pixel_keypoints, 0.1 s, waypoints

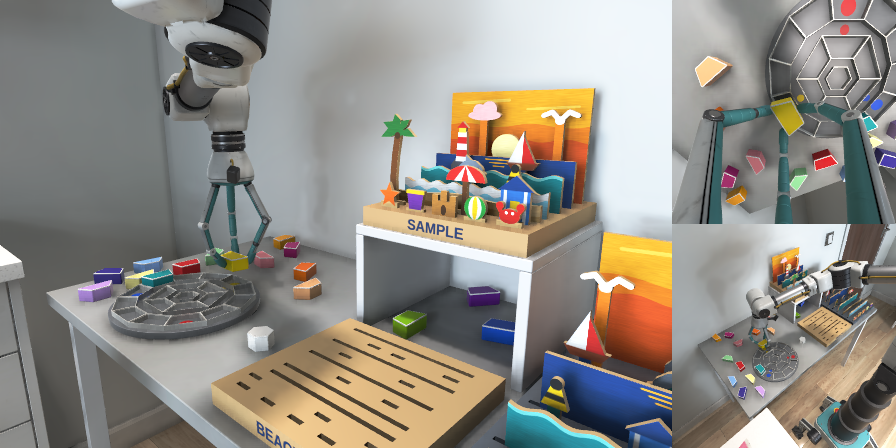R -189 64 923, 2 97 24, -97 -5 24, 39, tips 0 -25 199, 25 14 200, -21 12 198. Base. Camera 346, -2 -97 -24

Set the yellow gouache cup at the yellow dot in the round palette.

R396464501411558502390555499t500502499i492495498m504500499 B500501500
